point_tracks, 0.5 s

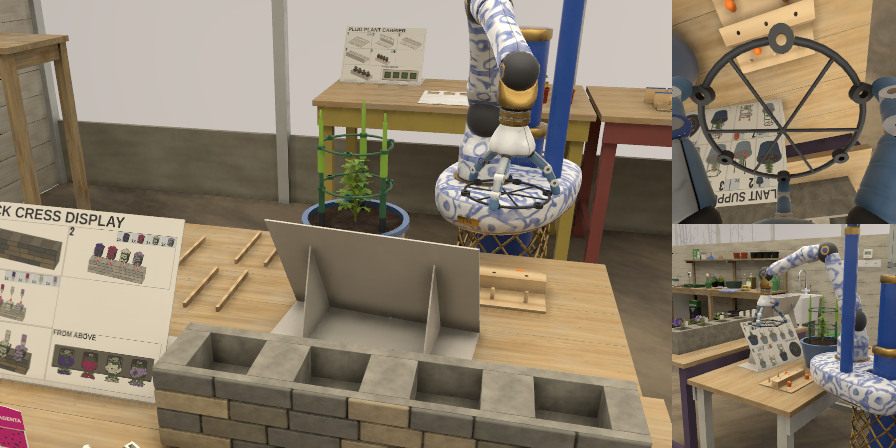R 351 -60 1379, 0 93 37, 53 31 -79, 142, tips 0 -101 133, 87 49 135, -86 49 135. Base. Camera 769, 0 -92 -39
0: (511.7, 136.7, 1.335)
1: (478.5, 183.2, 1.443)
2: (536.1, 205.3, 1.315)
3: (0.000, -0.101, 0.133)
4: (0.087, 0.049, 0.135)
5: (-0.086, 0.049, 0.135)
base: (0.000, 0.000, 0.000)

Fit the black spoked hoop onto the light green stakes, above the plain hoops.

0: (476.4, 86.2, 1.355)
1: (443.6, 135.9, 1.460)
2: (502.4, 152.6, 1.340)
3: (0.000, -0.094, 0.138)
4: (0.079, 0.044, 0.140)
5: (-0.078, 0.044, 0.140)
